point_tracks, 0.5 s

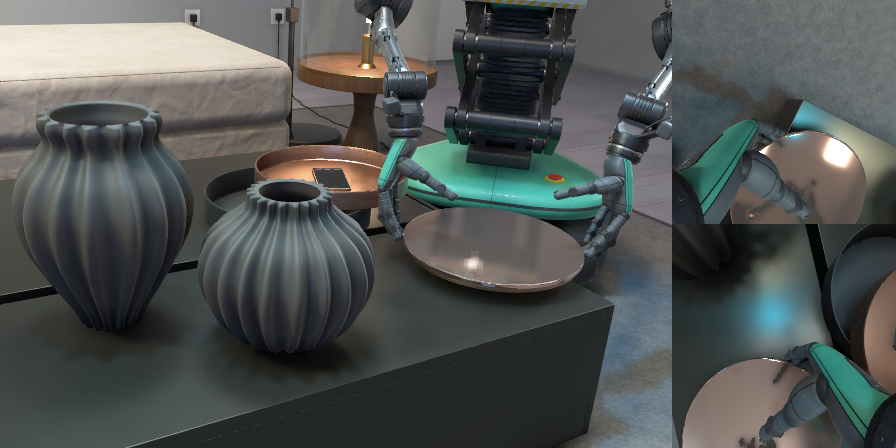R 149 -16 1297, 59 81 -5, -75 57 35, 96, tips 15 -12 123, 21 106 124, 4 107 125, -13 107 121, -28 105 102. L 408 0 1278, -85 52 -2, -51 -84 -20, 96, tips 15 13 123, 21 -105 124, 4 -107 125, -13 -107 121, -28 -102 104. Camera 810, 5 -93 -37
0: (380.6, 157.4, 1.303)
1: (448.9, 193.9, 1.276)
2: (395.8, 232.4, 1.317)
3: (0.015, -0.012, 0.123)
4: (0.021, 0.106, 0.124)
5: (0.004, 0.107, 0.125)
6: (-0.013, 0.107, 0.121)
7: (-0.028, 0.105, 0.102)
10: (635.5, 186.0, 1.280)
11: (560.2, 194.1, 1.267)
12: (590.8, 251.4, 1.290)
13: (0.015, 0.013, 0.123)
14: (0.021, -0.105, 0.124)
15: (0.004, -0.107, 0.125)
16: (-0.013, -0.107, 0.121)
17: (-0.028, -0.102, 0.104)

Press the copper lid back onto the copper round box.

0: (383.5, 149.2, 1.299)
1: (451.0, 185.3, 1.272)
2: (402.1, 222.9, 1.311)
4: (0.022, 0.105, 0.124)
5: (0.003, 0.097, 0.127)
6: (-0.013, 0.098, 0.123)
10: (632.2, 176.9, 1.277)
11: (557.0, 182.9, 1.262)
12: (586.0, 241.5, 1.285)
13: (0.015, 0.012, 0.123)
15: (0.004, -0.100, 0.126)
16: (-0.013, -0.097, 0.123)
17: (-0.028, -0.104, 0.103)
